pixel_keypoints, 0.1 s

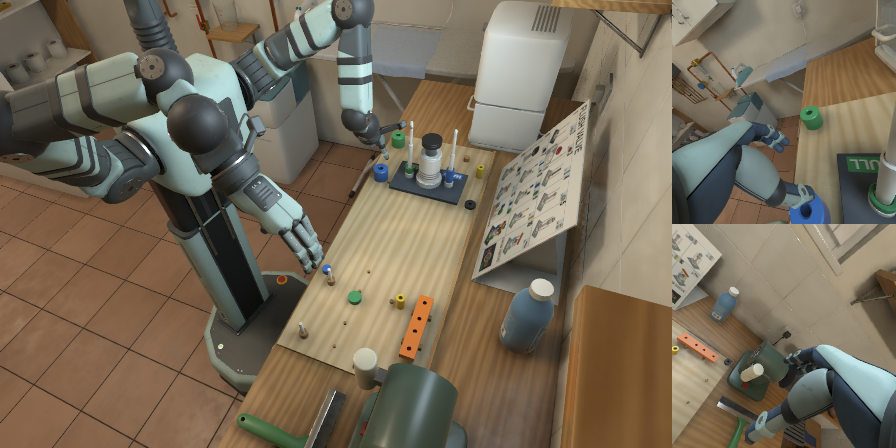R -66 26 608, 9 66 75, 80 40 -45, 81, tips 13 -10 103, 18 89 104, 3 90 105, -11 90 102. L 136 -220 1239, 41 55 72, 22 71 -67, 57, tips 13 -3 104, 20 -73 105, 5 -73 105, -9 -34 54. Base. Camera 883, -9 -66 -75

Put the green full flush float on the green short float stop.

R437433501428504500481547500 L527327527546384522537359528t500507500i500492500m501492500r500500501 B500500500
